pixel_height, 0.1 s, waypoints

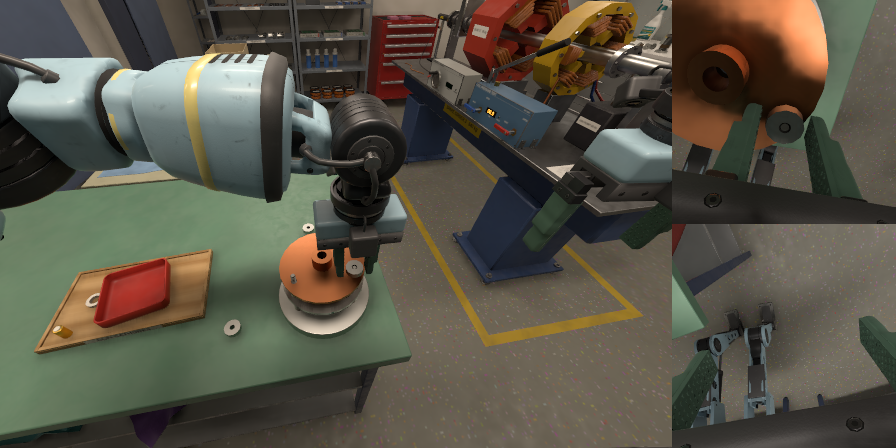R 292 217 196, 0 100 -1, 100 0 3, 110. L 29 325 233, 0 100 -1, 99 0 13, 35. Base. Camera 448, 0 70 71, 100 0 0

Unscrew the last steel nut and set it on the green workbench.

R586237231501500500500 L353265124500580500500 B500500500
